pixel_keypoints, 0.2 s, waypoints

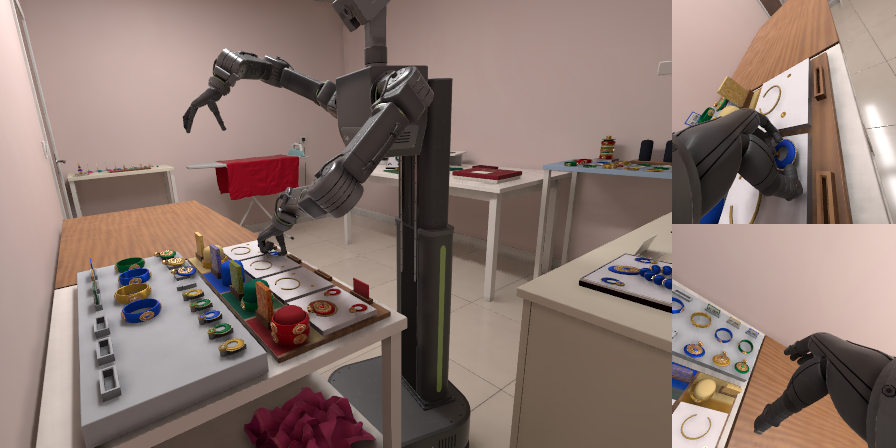R -384 -282 1104, 5 96 27, -94 13 -31, 81, tips 13 -10 103, 18 89 104, 3 90 105, -11 90 102, -24 88 86. L -194 99 1157, 5 96 26, 93 5 -38, 20, tips 14 -16 91, 14 -61 92, 6 -36 58, -8 -34 52, -18 -34 47. Base. Camera 378, -5 -96 -27

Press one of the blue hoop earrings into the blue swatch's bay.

R364292500388355500352358500 L433490500441547502432545499t500499499i500502499m500500500r500500500l500500500 B500500500
